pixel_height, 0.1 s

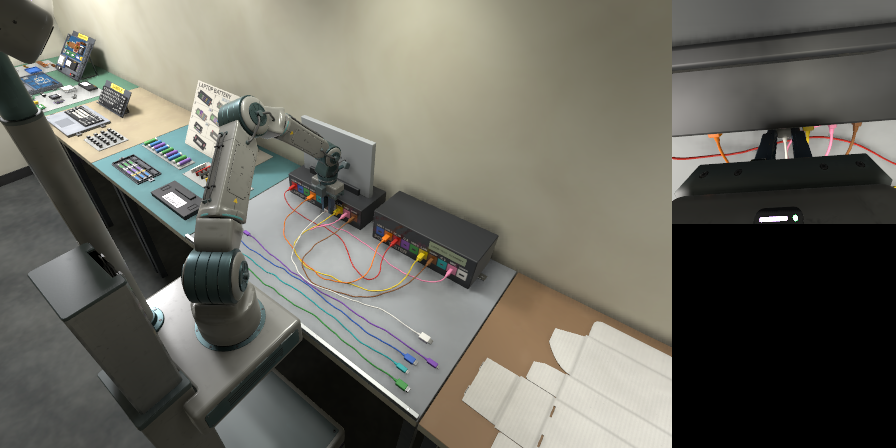R -35 839 1053, -1 100 0, 75 1 -66, 19. Base. Camera 890, 0 66 75, 100 1 0

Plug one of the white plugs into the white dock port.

R330205052500500500481 B500500500
